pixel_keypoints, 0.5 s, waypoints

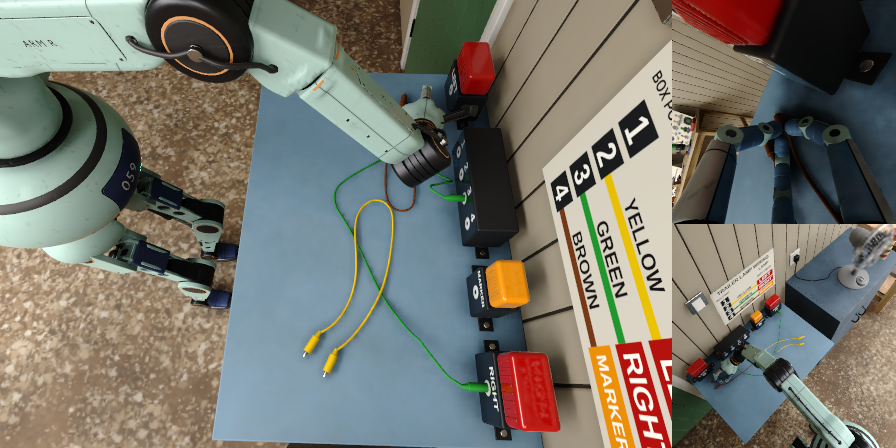R 181 -249 771, 20 -58 79, -10 79 60, 6, tips 0 -11 144, 11 4 143, -10 3 143. Base. Camera 628, 0 -39 -92

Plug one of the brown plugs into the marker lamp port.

R583357505584320507582333502t500503499i494499498m506499498 B500500500
